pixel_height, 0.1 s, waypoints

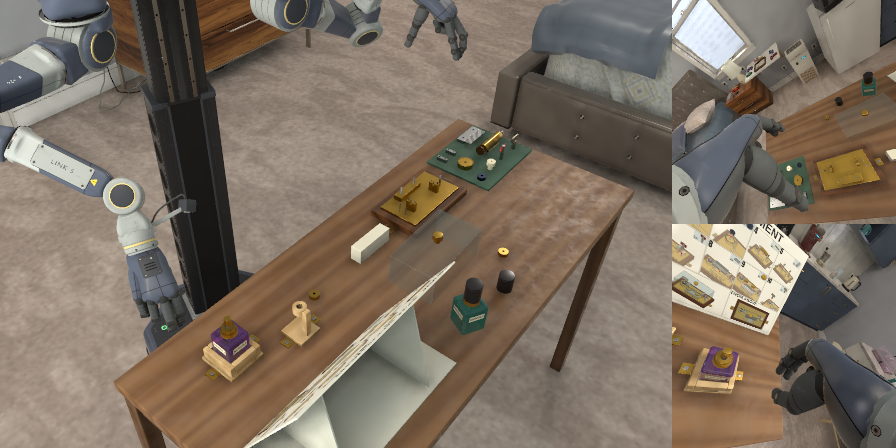R -301 928 804, 3 100 -5, 46 -6 -89, 20, tips 15 29 124, 24 64 125, 6 64 125, -10 41 66, -22 39 60. L 220 666 1365, 0 100 0, -88 0 47, 96, tips 15 12 123, 24 -105 124, 6 -106 125, -10 -40 70, -21 -38 64. Base. Camera 1091, 0 66 75, 100 0 0

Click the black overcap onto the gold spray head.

R171315163500501500501t500500500i501500501m500501500r500501498l500500500 L432047425500500500500t500498501i500503500m500502500r500500498l500499496 B500500499
